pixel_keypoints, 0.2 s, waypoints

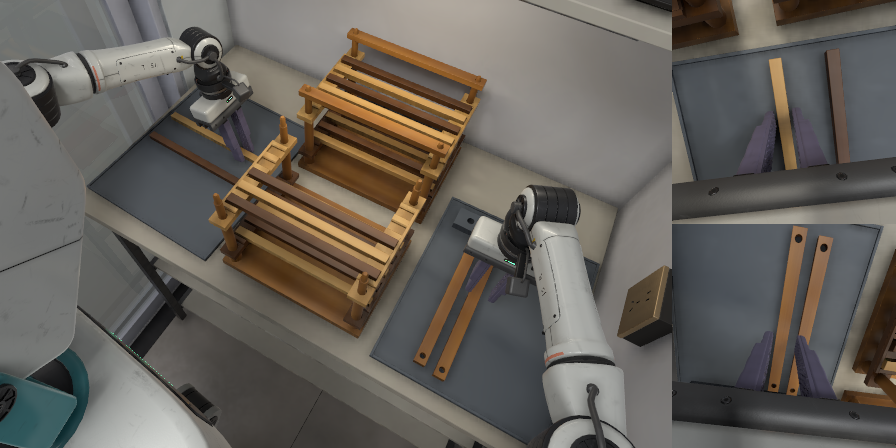R 258 113 813, -4 50 86, -88 -43 21, 31. L -209 -165 1046, 14 60 79, -53 72 -45, 24. Base. Camera 846, 4 -51 -86

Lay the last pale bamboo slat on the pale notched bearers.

R669551500 L390327500404393505410385495 B501500500
